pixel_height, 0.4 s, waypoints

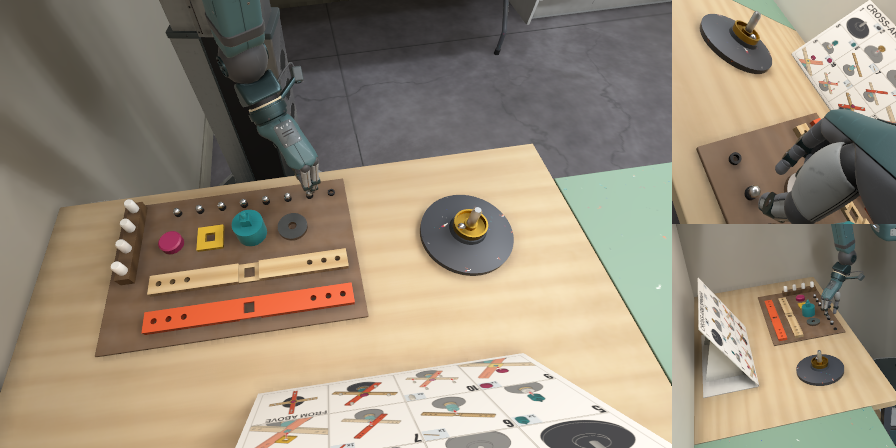R -84 546 428, 1 100 0, 56 -1 -83, 13, tips 15 27 124, 15 67 126, 7 44 74. Base. Camera 605, -4 86 52, 100 5 0

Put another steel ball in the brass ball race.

R308190024500499500501t500500500i500500500m500500500 B500500500
